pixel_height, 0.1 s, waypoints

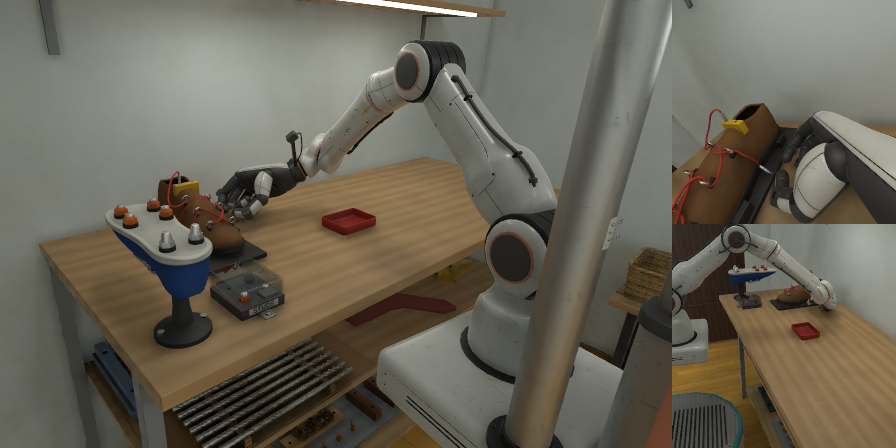R -246 413 1046, -47 62 -63, -80 2 61, 4, tips 24 48 154, 26 86 157, 9 62 105, -14 57 94, -31 55 85. Base. Camera 445, 2 37 93, 100 -4 0

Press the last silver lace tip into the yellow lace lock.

R225215034500506496499t500500500i500500500m500500499r500500500l500500500 B500500500
